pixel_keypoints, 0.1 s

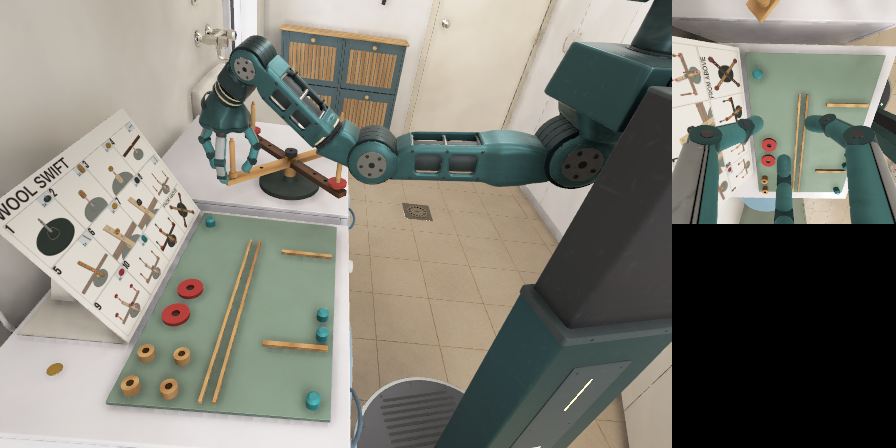R -226 -118 820, -12 80 59, 86 38 -35, 56, tips 0 -36 153, 32 18 153, -32 18 152. Base. Camera 621, 12 -80 -58

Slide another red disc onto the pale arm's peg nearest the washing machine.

R389333499380407498405423501t500499500i500500500m500500500 B520501562
